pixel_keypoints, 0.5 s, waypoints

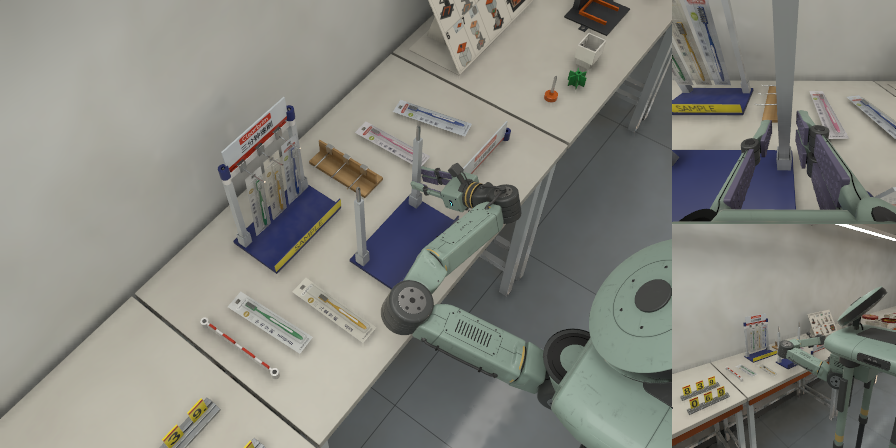R 218 -109 1850, -69 -26 68, 64 -66 40, 30. Base. Camera 1611, -6 -56 -83

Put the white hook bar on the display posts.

R620488460581468469597450465
